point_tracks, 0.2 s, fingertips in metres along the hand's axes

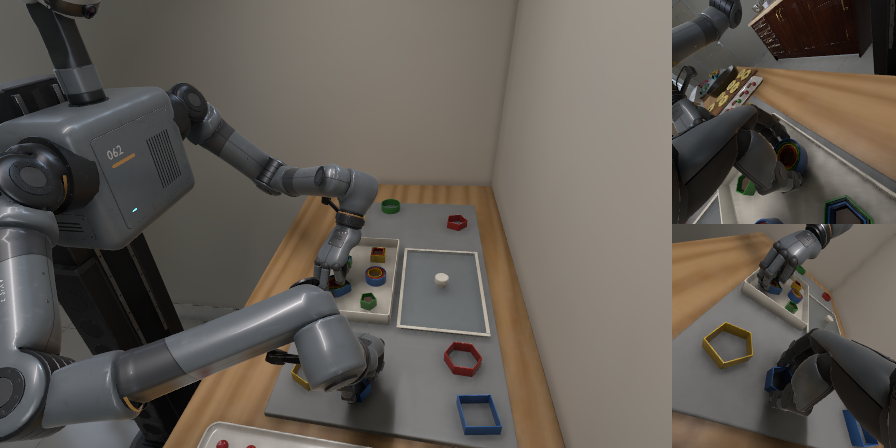R 35 270 646, 8 85 51, 39 -50 77, 33, tips 17 21 123, 26 71 125, 6 70 124, -13 41 65. L -5 133 862, 9 84 53, 55 -49 68, 48, tips 17 -12 124, 26 -78 124, 6 -77 124, -14 -43 56. Base. Camera 606, -9 -85 -53
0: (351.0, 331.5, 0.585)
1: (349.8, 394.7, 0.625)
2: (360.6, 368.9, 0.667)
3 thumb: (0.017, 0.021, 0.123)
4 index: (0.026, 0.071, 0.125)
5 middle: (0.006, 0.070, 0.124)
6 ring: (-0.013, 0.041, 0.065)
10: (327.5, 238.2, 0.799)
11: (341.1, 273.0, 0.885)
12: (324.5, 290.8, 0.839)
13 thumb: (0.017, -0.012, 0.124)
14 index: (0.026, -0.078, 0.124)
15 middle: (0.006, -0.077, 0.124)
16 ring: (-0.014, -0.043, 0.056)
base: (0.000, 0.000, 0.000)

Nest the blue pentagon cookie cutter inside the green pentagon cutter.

0: (350.9, 329.4, 0.582)
1: (351.3, 389.1, 0.629)
2: (359.1, 370.6, 0.658)
3 thumb: (0.018, 0.033, 0.121)
4 index: (0.026, 0.065, 0.124)
5 middle: (0.006, 0.064, 0.122)
6 ring: (-0.013, 0.041, 0.062)
10: (327.6, 238.6, 0.799)
11: (339.5, 275.1, 0.881)
12: (326.4, 289.3, 0.844)
13 thumb: (0.017, -0.015, 0.124)
14 index: (0.026, -0.077, 0.124)
15 middle: (0.006, -0.075, 0.124)
